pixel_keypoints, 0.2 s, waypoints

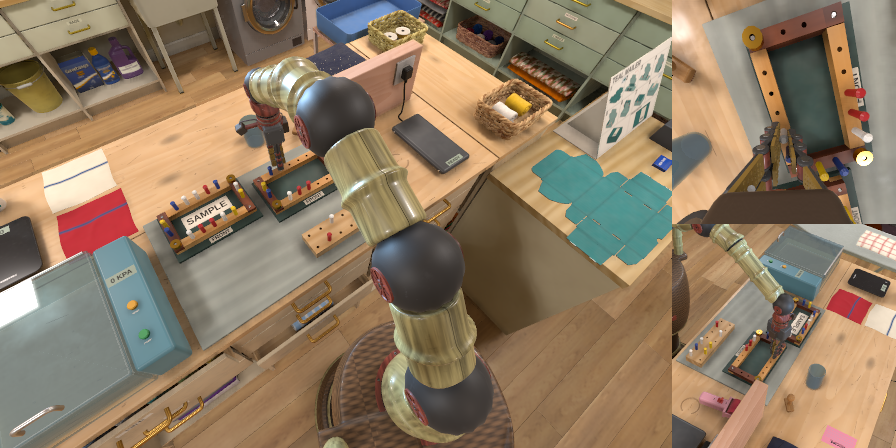R -181 -195 1002, -1 50 87, 36 81 -46, 11. Camera 841, 0 -50 -86

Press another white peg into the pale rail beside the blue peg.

R438373513443410509445417514
